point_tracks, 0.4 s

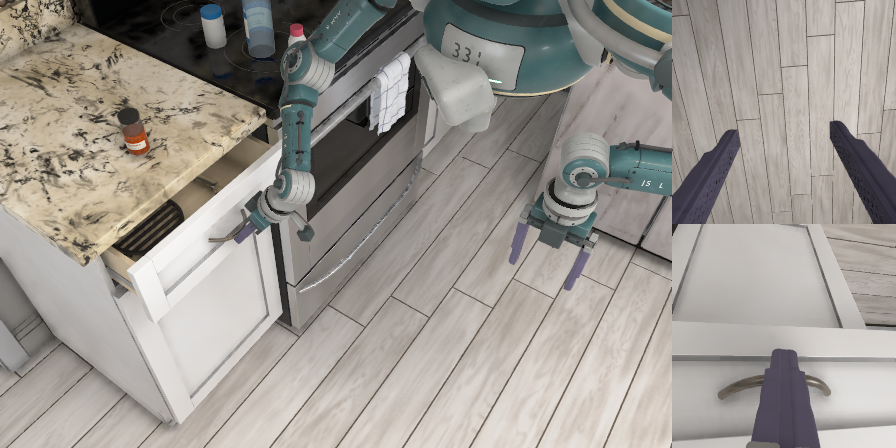R -197 26 1255, -54 41 73, -49 55 -67, 0. L 325 71 953, 1 67 75, 82 42 -39, 80. Camera 999, -1 -67 -75
0: (266.8, 211.2, 1.168)
1: (242.9, 233.0, 1.262)
2: (237.2, 238.5, 1.249)
10: (561.2, 216.6, 0.864)
11: (571.9, 282.3, 0.934)
12: (511.3, 254.1, 0.972)

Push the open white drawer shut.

0: (238.5, 195.3, 1.197)
1: (216.7, 217.3, 1.291)
2: (210.8, 222.4, 1.277)
10: (560.7, 216.6, 0.864)
11: (571.4, 282.2, 0.934)
12: (510.9, 254.0, 0.973)
